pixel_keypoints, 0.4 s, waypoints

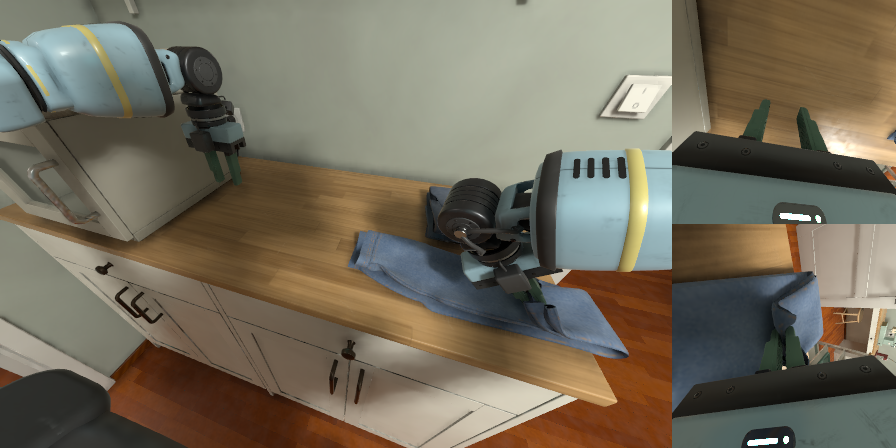R 329 124 376, 67 68 28, 67 -41 -62, 7. L -254 -109 527, -1 78 62, 95 19 -23, 39. Base. Camera 1245, 0 -78 -63

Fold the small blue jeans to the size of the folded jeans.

R660539500673614526716603472 L375349500
